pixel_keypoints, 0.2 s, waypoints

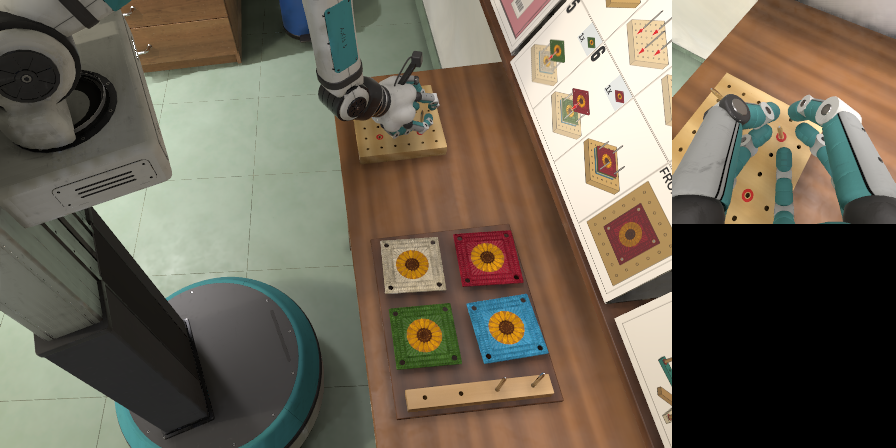R 179 -239 1133, 66 -6 75, -5 99 13, 37, tips 0 -20 147, 19 -6 147, 12 16 147, -23 31 147, -20 -6 147. Camera 1755, -6 -52 -85

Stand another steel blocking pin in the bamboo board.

R552323465590312465587355466t500500500i500500500m500500500r500500500l500500500
